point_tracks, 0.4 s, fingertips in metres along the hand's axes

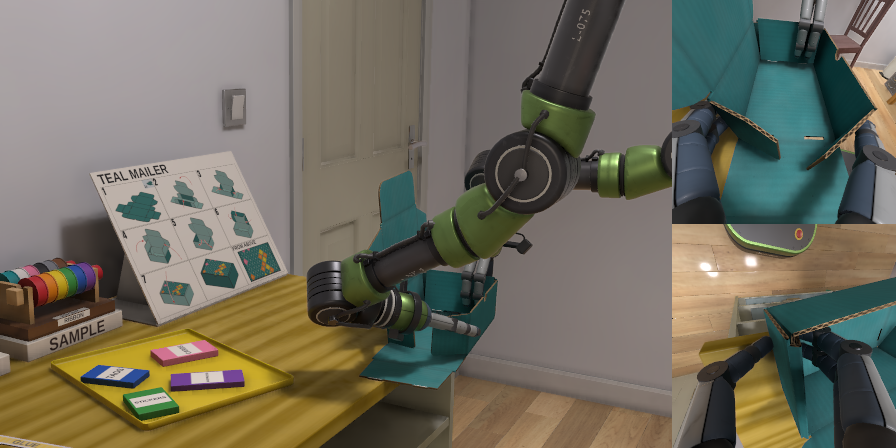R 259 143 1554, -19 98 -8, -40 -16 -90, 22, tips 0 -20 145, 12 19 145, -12 20 146. L 141 163 1382, 37 25 90, 91 10 -40, 126, tips 0 87 139, 12 -71 146, -12 -68 145. Base. Camera 478, 1 -98 -20
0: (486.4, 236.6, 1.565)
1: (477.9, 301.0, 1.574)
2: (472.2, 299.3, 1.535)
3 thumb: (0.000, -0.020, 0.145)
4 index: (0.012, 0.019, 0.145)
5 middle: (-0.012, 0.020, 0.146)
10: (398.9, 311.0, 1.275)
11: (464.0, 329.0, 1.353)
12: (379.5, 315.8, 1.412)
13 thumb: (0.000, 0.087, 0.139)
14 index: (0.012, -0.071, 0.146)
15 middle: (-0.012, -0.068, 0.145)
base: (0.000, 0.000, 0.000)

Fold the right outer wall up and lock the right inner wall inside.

0: (487.4, 237.7, 1.590)
1: (474.8, 299.4, 1.565)
2: (472.8, 296.3, 1.547)
3 thumb: (0.000, -0.010, 0.141)
4 index: (0.012, 0.010, 0.143)
5 middle: (-0.012, 0.011, 0.144)
10: (399.0, 310.9, 1.275)
11: (464.2, 329.0, 1.353)
12: (379.7, 315.7, 1.412)
13 thumb: (0.000, 0.086, 0.139)
14 index: (0.012, -0.081, 0.143)
15 middle: (-0.012, -0.080, 0.143)
